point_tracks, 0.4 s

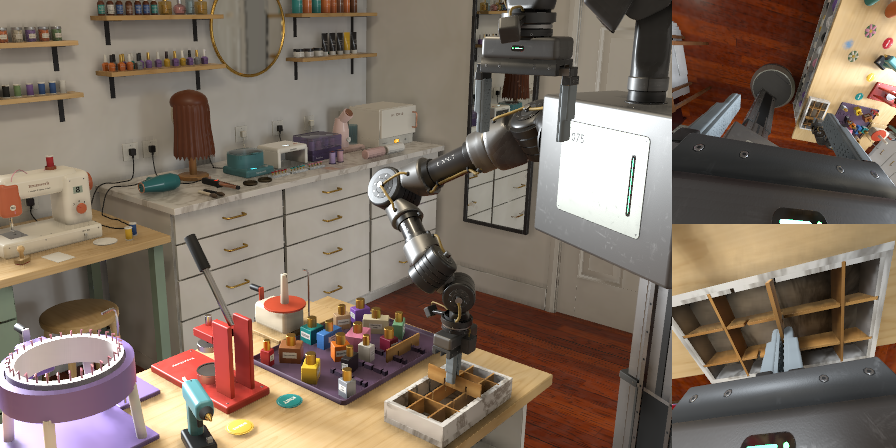R 265 348 1652, -2 95 31, 67 -22 71, 3. L 254 -131 992, 1 96 28, -74 -18 65, 110. Base. Camera 881, -1 -96 -28
0: (455.1, 328.0, 1.615)
1: (448.6, 377.8, 1.644)
2: (454.2, 374.0, 1.660)
10: (526.4, 36.0, 0.958)
11: (479.5, 122.2, 1.035)
12: (565.6, 131.6, 0.950)
base: (0.000, 0.000, 0.000)

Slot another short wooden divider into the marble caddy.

0: (453.2, 328.3, 1.621)
1: (448.6, 378.3, 1.648)
2: (453.6, 375.1, 1.662)
10: (526.5, 36.0, 0.958)
11: (479.6, 122.2, 1.035)
12: (565.6, 131.6, 0.950)
